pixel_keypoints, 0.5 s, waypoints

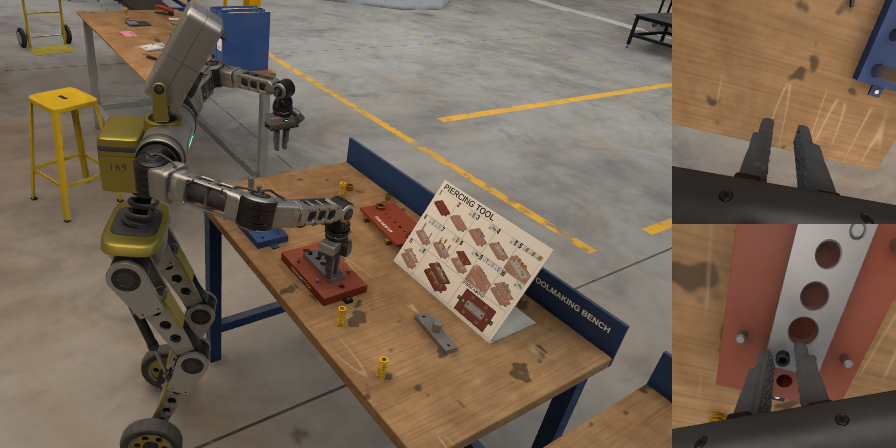R -12 137 1666, -11 85 52, 49 -41 77, 21. L -196 -275 2051, -10 85 52, -82 23 -53, 22. Base. Camera 1032, 10 -85 -51

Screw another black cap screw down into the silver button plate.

R499518500494574503495567496 L446335500 B500500500
